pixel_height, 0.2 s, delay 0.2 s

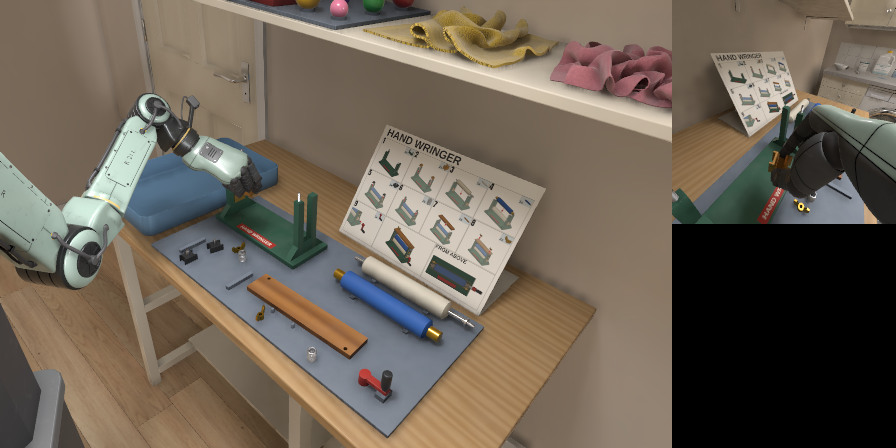R -173 552 950, 29 87 40, 87 -7 -48, 8, tips 20 38 148, 21 76 149, 9 54 76, -13 51 67. Base. Camera 713, 3 56 83, 100 -6 0

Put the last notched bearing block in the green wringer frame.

R283178197507521502492t501509498i501491498m500500500r500499501 B500500500
